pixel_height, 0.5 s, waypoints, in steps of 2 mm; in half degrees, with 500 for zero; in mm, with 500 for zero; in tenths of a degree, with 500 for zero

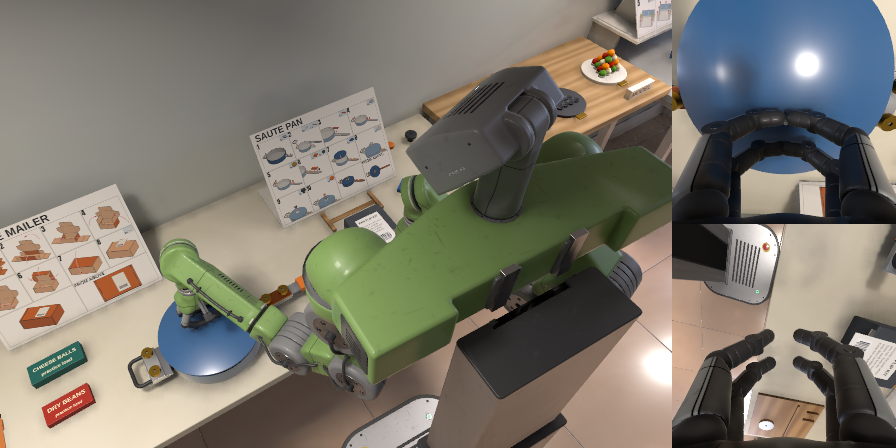R 157 1083 777, 0 100 0, -73 0 68, 20, tips 19 -18 147, 18 18 146, -18 18 147, -18 -18 147. L -364 1122 643, -2 100 3, -84 0 -54, 0, tips 18 9 132, 18 -7 131, -18 -5 129, -18 5 130. Base. Camera 2041, -3 77 64, 100 3 0

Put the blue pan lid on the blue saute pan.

R411258479500500500499t500501500i500500500m500500500r500500500 L205318454500500500500t500480484i501529473m500526479r500474479 B500500500
